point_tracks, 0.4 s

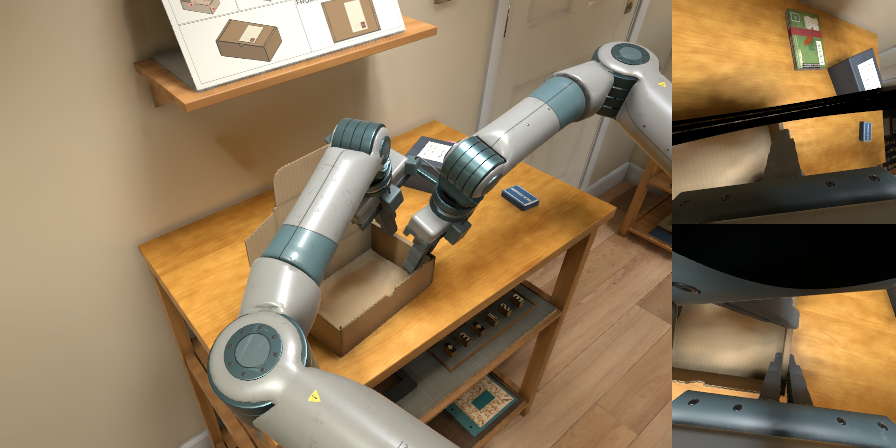R 144 71 929, -21 59 78, 72 -45 53, 9. L 98 6 931, 25 45 86, 65 -74 20, 0. Base. Camera 668, -3 -78 -62
0: (436.7, 223.0, 0.836)
1: (407.9, 265.3, 0.922)
2: (418.2, 257.6, 0.937)
10: (376.5, 193.9, 0.827)
11: (391.5, 222.1, 0.933)
12: (384.7, 230.1, 0.929)
base: (0.000, 0.000, 0.000)

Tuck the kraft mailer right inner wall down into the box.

0: (436.4, 222.2, 0.834)
1: (404.6, 267.1, 0.915)
2: (420.6, 254.8, 0.940)
10: (376.9, 194.1, 0.831)
11: (391.0, 224.1, 0.935)
12: (384.2, 232.0, 0.930)
